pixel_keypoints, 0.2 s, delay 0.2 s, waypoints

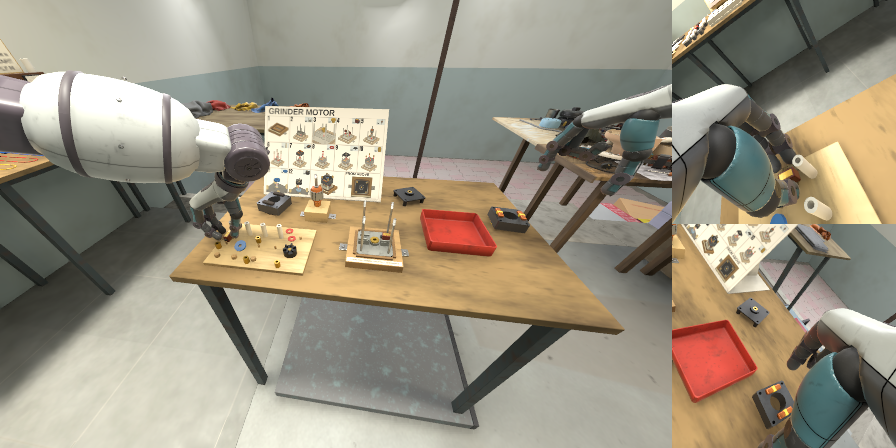R 489 -103 457, -1 79 62, -42 -56 71, 63, tips 21 1 153, 21 114 155, 9 55 93. L -291 19 594, 0 79 62, 100 4 -5, 18, tips 22 -39 153, 34 -77 155, 9 -78 154. Base. Head 4 38. Camera 418, 0 -79 -61

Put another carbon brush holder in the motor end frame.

R784326499760435504716413495t500500500i500500500m500500499 L376453507399513506382511507t500499500i500501500m500500500 B500500500
